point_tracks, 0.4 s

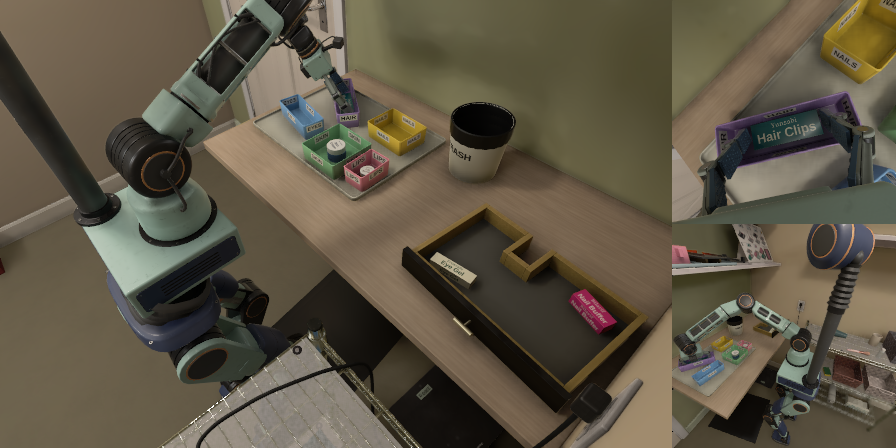R 31 -372 1260, 55 54 64, 9 72 -68, 115. Base. Camera 712, -7 -68 -73
0: (322.6, 67.9, 1.183)
1: (343.0, 87.5, 1.307)
2: (347.9, 111.1, 1.214)
base: (0.000, 0.000, 0.000)

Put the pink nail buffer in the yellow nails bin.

0: (324.2, 49.4, 1.125)
1: (345.4, 71.5, 1.248)
2: (351.2, 95.0, 1.156)
